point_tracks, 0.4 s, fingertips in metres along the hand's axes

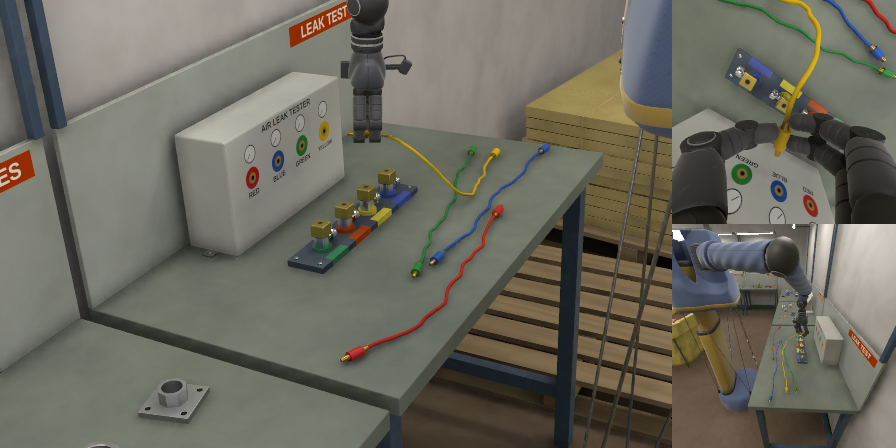R 59 -170 1875, 0 89 45, 1 45 -89, 8, tips 0 -17 158, 15 14 159, -15 13 160. Base. Camera 852, -7 -90 -44
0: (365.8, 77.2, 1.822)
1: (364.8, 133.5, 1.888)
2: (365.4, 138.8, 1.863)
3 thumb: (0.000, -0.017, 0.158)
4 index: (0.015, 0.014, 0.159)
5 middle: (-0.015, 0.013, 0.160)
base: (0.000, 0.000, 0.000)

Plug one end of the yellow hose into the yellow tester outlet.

0: (360.3, 67.0, 1.903)
1: (361.4, 121.4, 1.968)
2: (358.7, 125.0, 1.951)
3 thumb: (0.000, -0.005, 0.152)
4 index: (0.015, 0.005, 0.155)
5 middle: (-0.015, 0.003, 0.155)
